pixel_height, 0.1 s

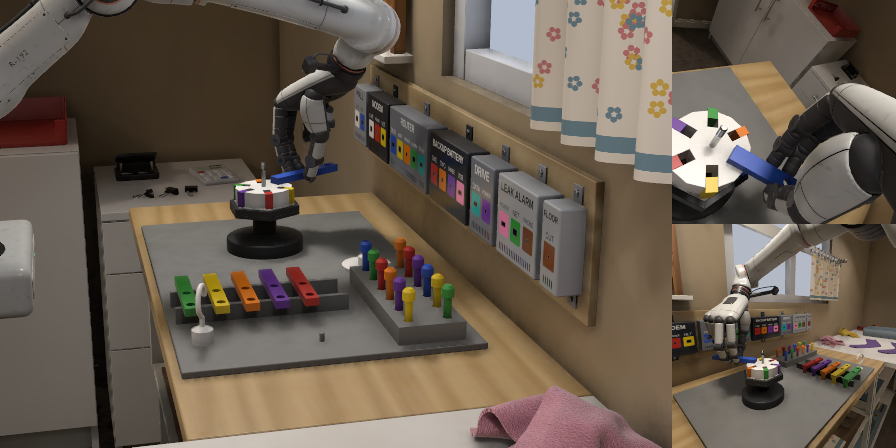R -61 447 1881, -3 100 1, -68 -3 74, 16, tips 21 46 177, 34 84 178, 9 84 178, -14 61 79, -31 59 72. Base. Camera 583, 0 28 96, 100 0 0

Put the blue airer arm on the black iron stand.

R301164140500500500502t500499500i500501500m500503500r500500500l501500500
